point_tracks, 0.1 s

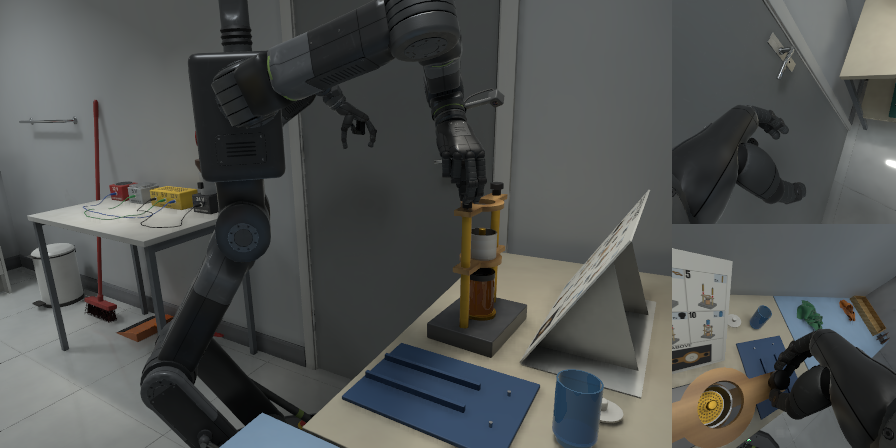R 247 -56 885, 5 96 27, 9 27 -96, 24, tips 15 26 124, 24 65 126, 6 65 126, -10 43 56, -22 42 51. L 72 -260 1527, 5 96 26, -97 11 -22, 70, tips 15 -4 124, 24 -89 126, 6 -90 126, -10 -40 66, -22 -39 59. Base. Camera 503, -5 -96 -27
0: (468.0, 128.5, 0.852)
1: (462.4, 191.0, 0.906)
2: (470.7, 195.8, 0.864)
3: (0.015, 0.026, 0.124)
4: (0.024, 0.065, 0.126)
5: (0.006, 0.065, 0.126)
6: (-0.010, 0.043, 0.056)
7: (-0.022, 0.042, 0.051)
10: (355.6, 104.7, 1.495)
11: (343.7, 143.9, 1.517)
12: (370.4, 141.8, 1.537)
13: (0.015, -0.004, 0.124)
14: (0.024, -0.089, 0.126)
15: (0.006, -0.090, 0.126)
16: (-0.010, -0.040, 0.066)
17: (-0.022, -0.039, 0.059)
base: (0.000, 0.000, 0.000)

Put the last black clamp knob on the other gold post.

0: (468.5, 128.2, 0.854)
1: (458.1, 191.1, 0.907)
2: (476.2, 195.2, 0.865)
3: (0.015, 0.023, 0.124)
4: (0.024, 0.067, 0.126)
5: (0.006, 0.067, 0.126)
7: (-0.022, 0.042, 0.050)
10: (355.7, 104.8, 1.495)
11: (343.7, 143.9, 1.517)
12: (370.5, 141.9, 1.537)
16: (-0.010, -0.040, 0.065)
17: (-0.021, -0.039, 0.059)
